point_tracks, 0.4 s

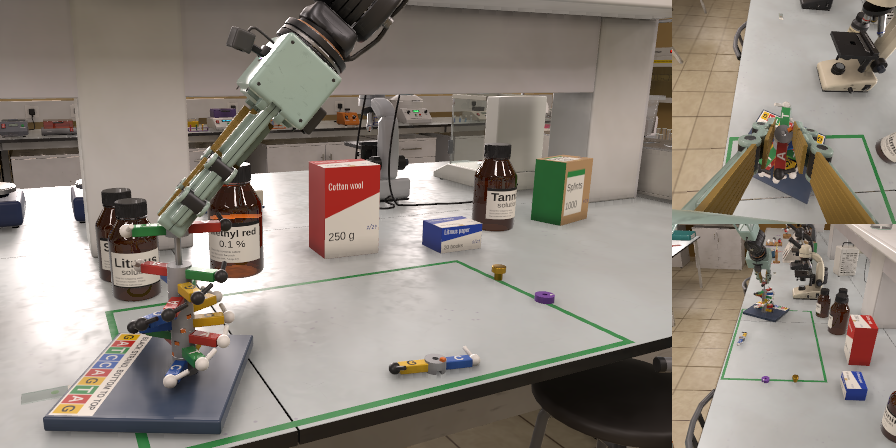R -188 -16 737, -63 77 0, -27 -23 93, 29. Base. Camera 1296, 1 -97 -24
0: (242.6, 132.7, 0.737)
1: (180.5, 213.8, 0.714)
2: (179.0, 205.3, 0.760)
base: (0.000, 0.000, 0.000)

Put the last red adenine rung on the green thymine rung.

0: (243.2, 138.8, 0.738)
1: (180.9, 217.3, 0.729)
2: (180.3, 213.6, 0.748)
